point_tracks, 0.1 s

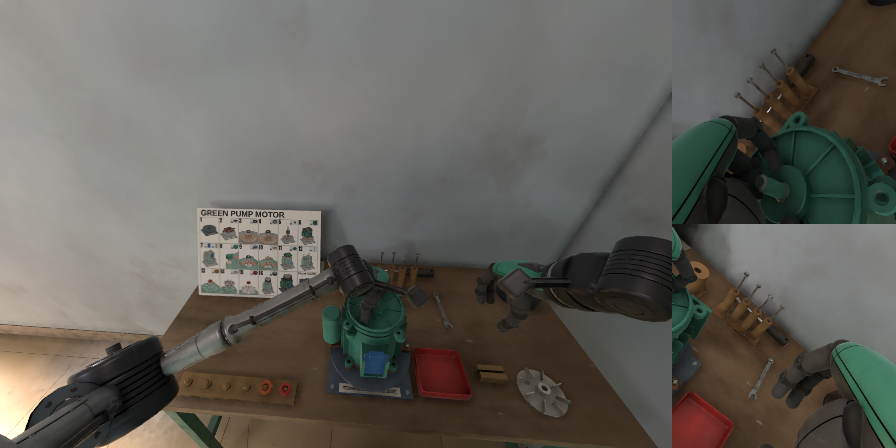R 280 152 436, 1 82 57, -2 -57 82, 39, tips 15 20 124, 24 74 126, 6 73 125, -10 40 66, -21 39 59. L 86 188 556, 2 84 54, -46 49 -74, 25, tips 14 -21 108, 20 -75 109, 6 -46 62, -10 -43 56, -22 -42 51. Base. Camera 691, 0 -82 -57
0: (522.3, 259.1, 0.367)
1: (503.4, 324.4, 0.412)
2: (485.0, 295.6, 0.460)
3: (0.015, 0.020, 0.124)
4: (0.024, 0.074, 0.126)
5: (0.006, 0.073, 0.125)
6: (-0.010, 0.040, 0.066)
7: (-0.021, 0.039, 0.059)
10: (377.2, 266.7, 0.491)
11: (369.9, 313.9, 0.539)
12: (376.6, 299.2, 0.572)
13: (0.014, -0.021, 0.108)
14: (0.020, -0.075, 0.109)
15: (0.006, -0.046, 0.062)
16: (-0.010, -0.043, 0.056)
17: (-0.022, -0.042, 0.051)
base: (0.000, 0.000, 0.000)

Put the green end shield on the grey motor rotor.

0: (522.3, 259.1, 0.367)
1: (503.4, 324.3, 0.412)
2: (485.1, 295.6, 0.460)
4: (0.023, 0.074, 0.126)
6: (-0.010, 0.040, 0.065)
10: (377.0, 268.4, 0.493)
11: (370.9, 312.6, 0.548)
12: (375.4, 302.8, 0.570)
13: (0.017, -0.045, 0.096)
14: (0.021, -0.050, 0.096)
15: (0.006, -0.045, 0.063)
16: (-0.011, -0.043, 0.055)
17: (-0.021, -0.041, 0.052)
